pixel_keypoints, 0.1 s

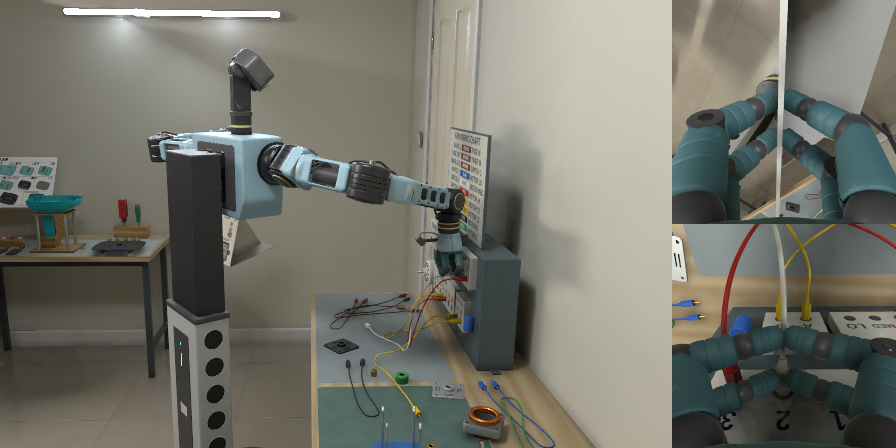R 314 151 1662, 4 98 21, -4 -20 98, 0, tips 19 -7 108, 19 7 108, -19 9 108, -19 -11 108. L -435 -136 2327, -21 98 5, 77 13 62, 0, tips 19 4 129, 19 -9 129, -19 -9 130, -19 3 129. Base. Camera 713, 1 -98 -21

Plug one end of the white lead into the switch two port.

R611514499613579494609574504t500491501i500510501m500508502r500494502 L394401500390447500386446500t500482489i499532476m501538467r501466472 B500500500
